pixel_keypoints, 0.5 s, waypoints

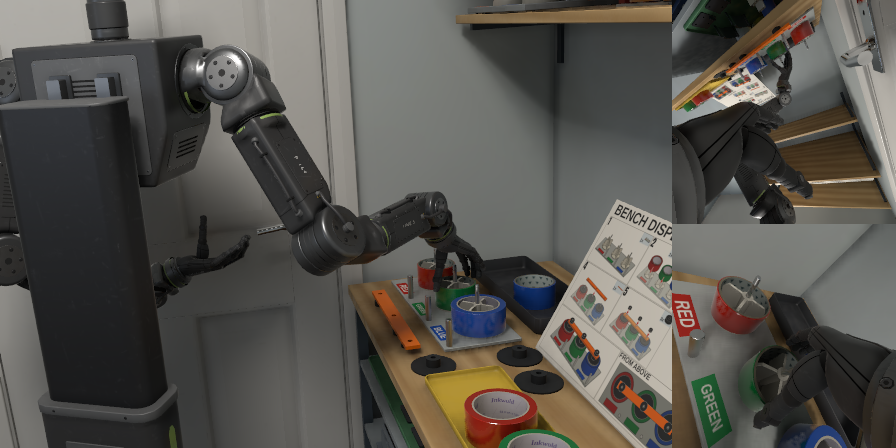R 244 118 1557, 7 96 26, 72 -23 65, 81, tips 13 -16 101, 18 94 101, 4 95 103, -11 95 99, -23 93 82. L -227 12 1531, 39 -91 -9, -90 -40 15, 81, tips 13 10 103, 18 -89 104, 3 -90 105, -11 -90 102, -24 -88 86. Base. Camera 607, -7 -96 -27

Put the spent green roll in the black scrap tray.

R614505501600598501630578501t500506503i500495503m500494503r500494502l500493505 L366587500367492500410522500t500500500 B500500500
